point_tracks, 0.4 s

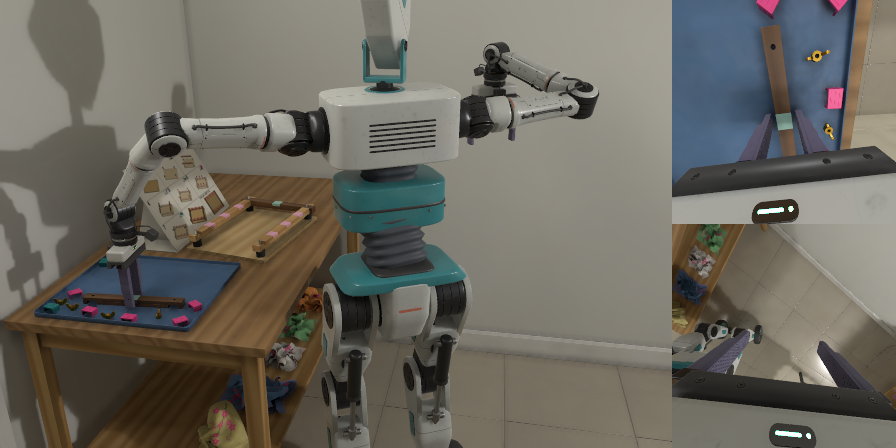R 482 -266 2077, 3 93 38, 97 -12 23, 128. L -541 200 1790, 2 93 38, -14 38 -91, 42. Base. Camera 1623, -3 -93 -38
0: (492.7, 98.9, 2.032)
1: (468.3, 139.5, 2.060)
2: (511.9, 135.2, 2.093)
10: (126.7, 257.0, 1.745)
11: (128.1, 303.3, 1.762)
12: (137.8, 292.2, 1.819)
base: (0.000, 0.000, 0.000)

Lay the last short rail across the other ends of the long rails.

0: (492.6, 98.9, 2.032)
1: (468.3, 139.6, 2.060)
2: (511.9, 135.2, 2.094)
10: (126.7, 257.0, 1.745)
11: (131.2, 299.7, 1.780)
12: (134.8, 295.7, 1.801)
